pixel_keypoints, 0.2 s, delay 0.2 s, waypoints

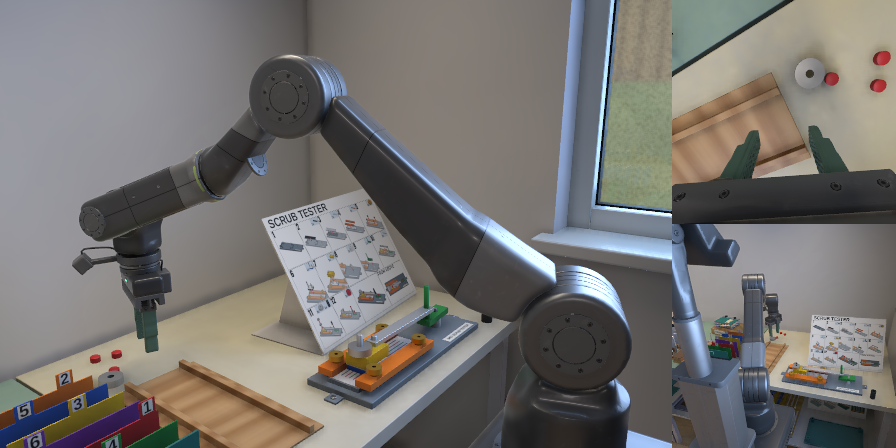R -320 192 1003, 2 97 23, -49 -20 85, 54. Base. Camera 508, -1 -97 -24

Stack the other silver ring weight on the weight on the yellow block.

R283585505300694511280674499 B500499500
